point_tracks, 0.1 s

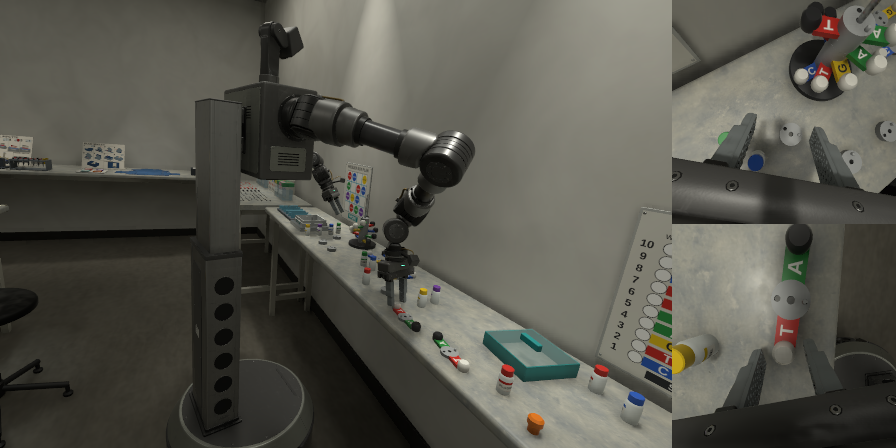R 181 226 989, 4 100 7, -79 8 -61, 42. L 18 -64 1675, 44 90 3, -34 20 -92, 58. Base. Camera 467, 9 -97 -24
0: (394.9, 259.0, 0.980)
1: (402.8, 296.7, 1.008)
2: (388.8, 301.1, 0.970)
10: (327.9, 188.9, 1.671)
11: (335.9, 211.6, 1.638)
12: (341.0, 209.1, 1.711)
base: (0.000, 0.000, 0.000)

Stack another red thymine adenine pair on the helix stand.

0: (394.7, 261.2, 0.981)
1: (402.6, 298.7, 1.009)
2: (388.5, 303.2, 0.972)
10: (327.9, 188.9, 1.671)
11: (335.9, 211.6, 1.639)
12: (340.9, 209.1, 1.711)
